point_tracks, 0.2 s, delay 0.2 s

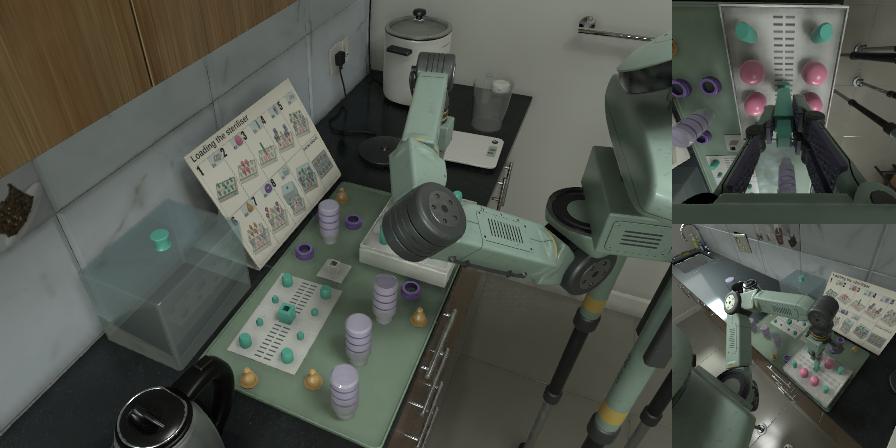R 194 -96 1145, 3 78 63, 90 25 -35, 19. Base. Camera 1701, -2 -77 -64
0: (429.0, 129.7, 1.069)
1: (415.9, 176.7, 1.152)
2: (433.1, 180.6, 1.138)
base: (0.000, 0.000, 0.000)

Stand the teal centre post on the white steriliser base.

0: (428.3, 134.4, 1.076)
1: (417.3, 181.1, 1.157)
2: (430.4, 184.2, 1.147)
